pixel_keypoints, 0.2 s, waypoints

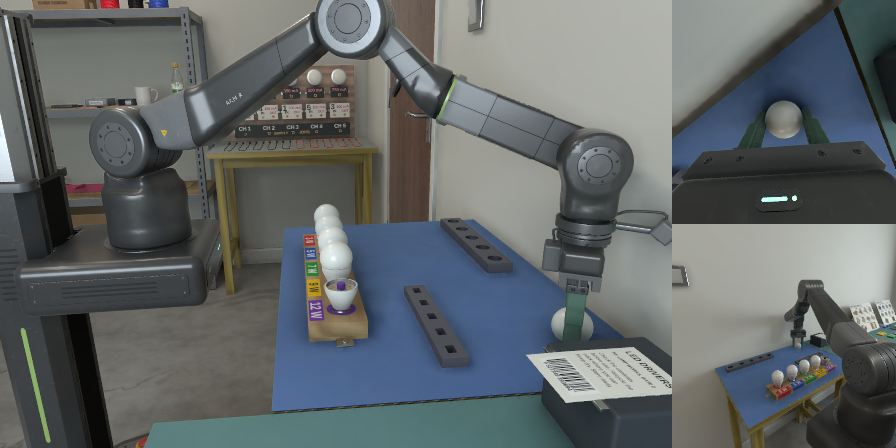R 322 136 667, 2 96 28, -43 27 -86, 51. Base. Camera 1148, -2 -96 -29

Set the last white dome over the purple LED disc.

R745521499735630496734662502 B500500500
